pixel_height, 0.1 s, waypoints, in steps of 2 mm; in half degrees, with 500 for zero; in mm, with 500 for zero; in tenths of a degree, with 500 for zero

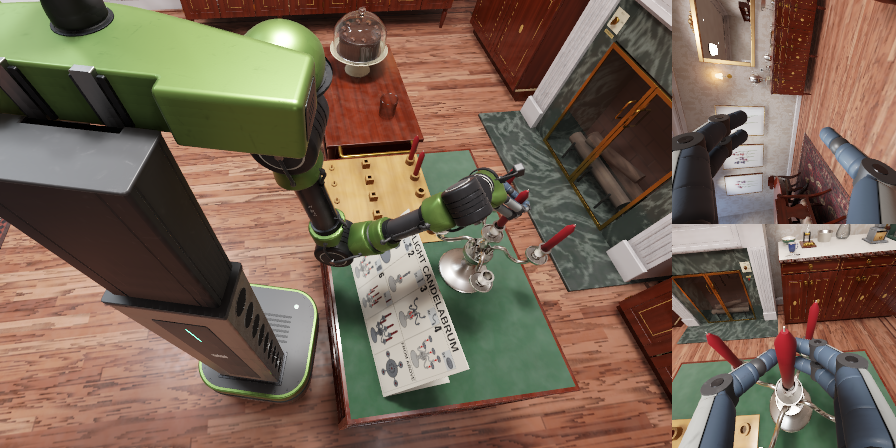R 442 645 475, 85 52 10, 13 -2 -99, 13, tips 0 -13 144, 12 16 146, -12 17 146. L -559 734 925, -12 18 98, 2 98 -18, 80, tips 0 49 146, 12 -48 147, -12 -48 147. Base. Camera 1817, 2 85 53, 100 -2 0

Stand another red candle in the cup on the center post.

R515201584500499499487t500513495i500488495m500487495 L155098541499500501501t500500500i500500500m500500500 B500500500
